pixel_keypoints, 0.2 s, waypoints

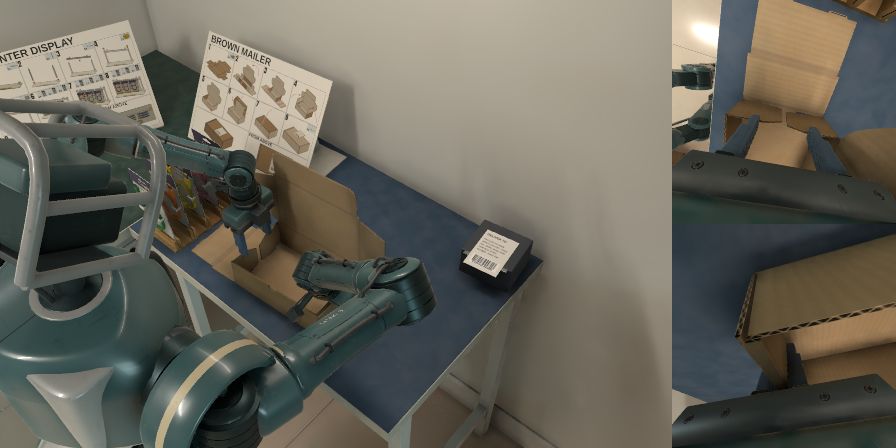R 19 167 1414, 30 38 87, -78 -43 46, 10. L -181 34 1479, 6 69 72, 61 -59 52, 67. Base. Camera 1158, -4 -70 -72

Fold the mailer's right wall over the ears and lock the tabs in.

R488604510513626511505618509 L411469506433507506405544504 B500500500
